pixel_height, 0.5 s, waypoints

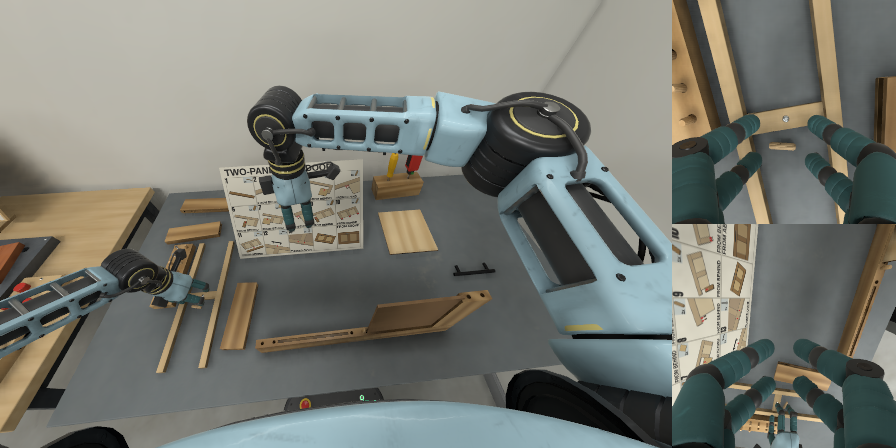R -81 375 315, 0 100 0, 27 0 -96, 15, tips 19 -15 131, 19 16 131, -19 16 131, -19 -15 131. L -402 620 240, 1 99 16, 100 0 -9, 38, tips 19 27 131, 19 -28 132, -19 -27 131, -19 27 131. Base. Camera 668, 0 78 63, 100 0 0

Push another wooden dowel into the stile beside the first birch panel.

R298218293t500500500i500500500m500500500r500500500 L196298031514504500501t500500499i500500500m500500500r500500500 B500500500
